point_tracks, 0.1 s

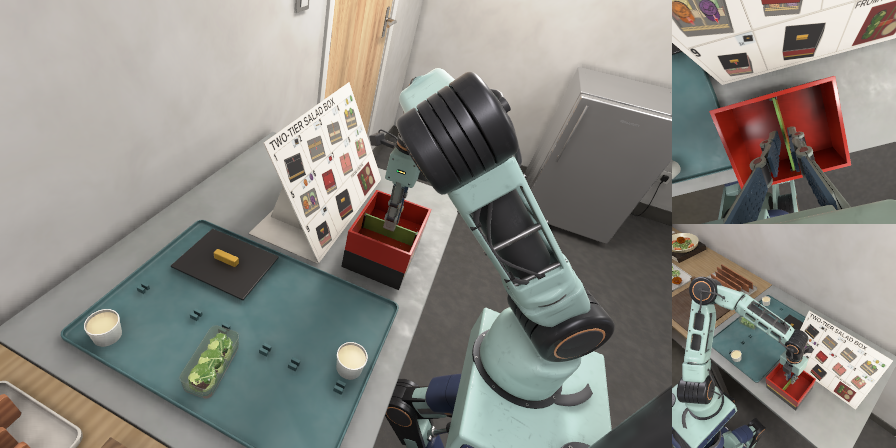R 128 -12 895, -11 75 65, 41 -56 72, 16. Base. Camera 663, 12 -76 -64
0: (403.7, 173.3, 0.818)
1: (389.1, 222.1, 0.882)
2: (394.1, 213.4, 0.908)
base: (0.000, 0.000, 0.000)

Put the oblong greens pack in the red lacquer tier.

0: (404.5, 164.3, 0.799)
1: (389.6, 214.9, 0.864)
2: (394.7, 206.3, 0.890)
